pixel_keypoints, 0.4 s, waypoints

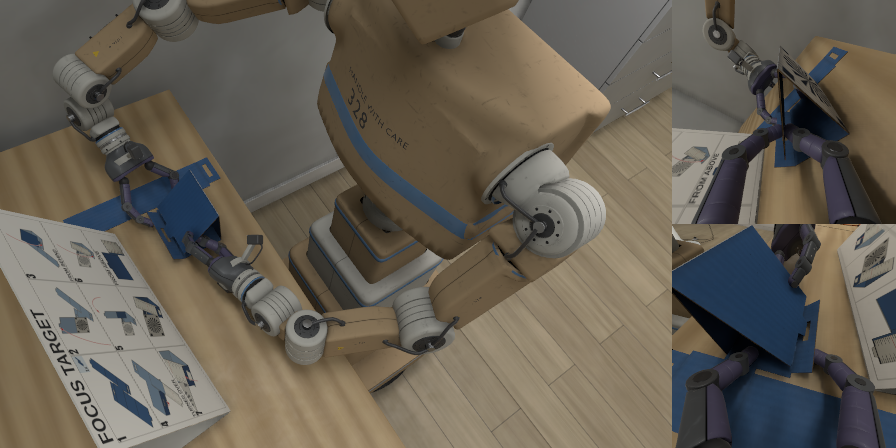R -350 -29 1041, 51 81 28, -67 58 -46, 59, tips 0 -38 146, 0 38 147. L -274 25 986, -73 -53 43, 47 7 88, 0, tips 0 6 145, 0 -7 146. Base. Camera 1764, 11 -48 -87

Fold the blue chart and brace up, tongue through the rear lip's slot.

R292409480344462501318499489t500499501i500498500 L399571502364518504354518498t500490495i500514493 B500500500
